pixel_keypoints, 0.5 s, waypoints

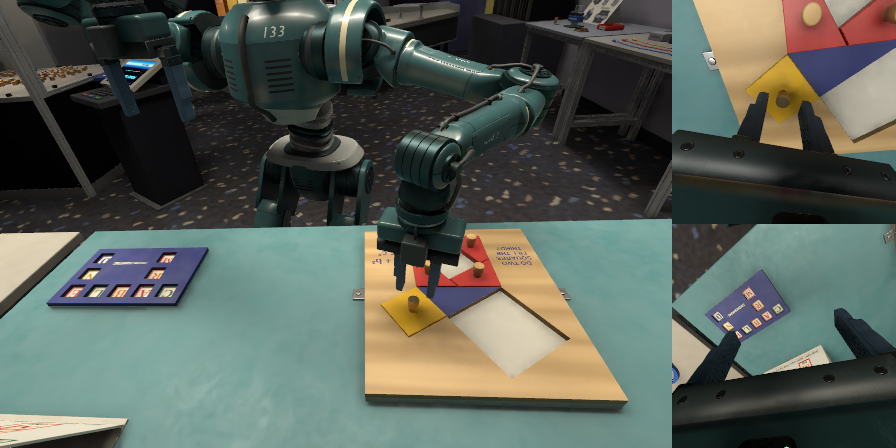R -269 -172 511, 8 82 57, 91 18 -38, 110. L 123 94 524, 7 81 58, 91 18 -37, 36. Base. Camera 449, -8 -82 -57

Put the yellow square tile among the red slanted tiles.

R287189500 L582501495595603495558589495
